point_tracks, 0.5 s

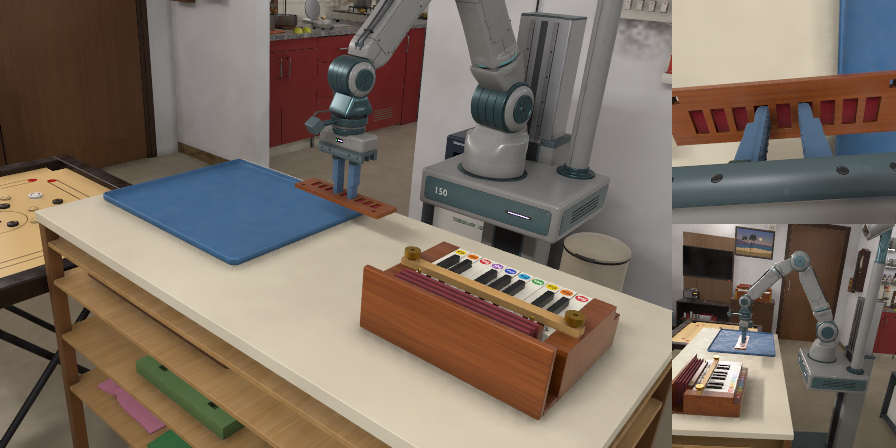R 18 -66 1240, -5 92 40, -73 -30 62, 26. Base. Camera 551, 4 -92 -39
0: (347.6, 130.5, 1.193)
1: (352.9, 192.9, 1.226)
2: (335.8, 186.6, 1.255)
base: (0.000, 0.000, 0.000)

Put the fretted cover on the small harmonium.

0: (393.5, 136.3, 1.067)
1: (392.5, 203.7, 1.108)
2: (383.6, 200.5, 1.120)
